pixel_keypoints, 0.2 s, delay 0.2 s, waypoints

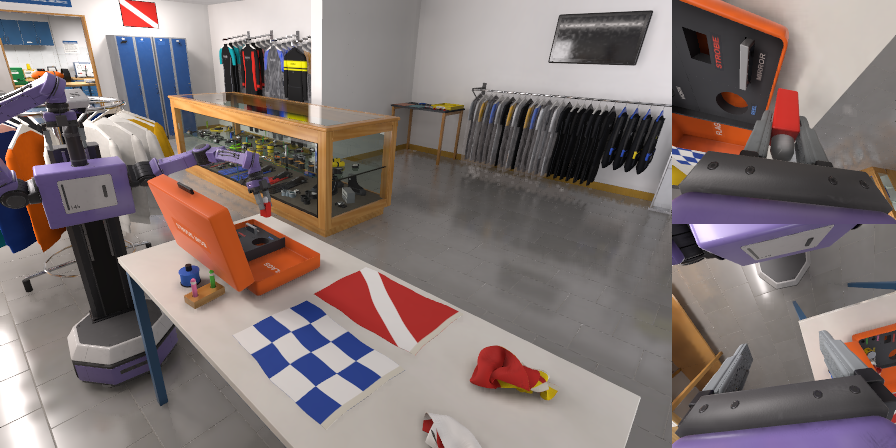R -1001 -293 1409, -2 91 41, 79 -24 56, 94. L -319 -83 1706, 28 94 18, 61 -32 73, 34. Base. Camera 776, 2 -91 -41

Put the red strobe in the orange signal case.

R224332500215384500251379500 L406438474417475469410479476
